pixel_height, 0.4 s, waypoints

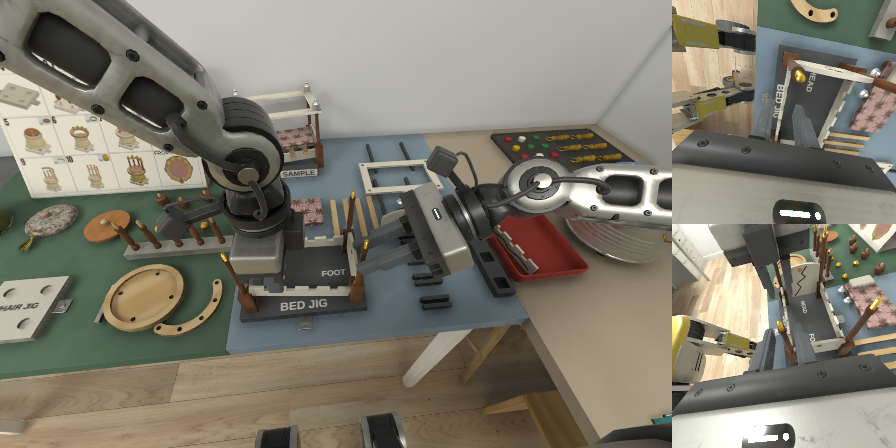R 40 306 211, -86 50 -9, -11 0 99, 26. L -84 335 198, -2 100 0, -4 0 100, 26. Base. Head -6 49. Camera 443, 0 75 66, 100 0 0

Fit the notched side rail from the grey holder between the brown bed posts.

R364255137 L271265131500575498500 B500500500
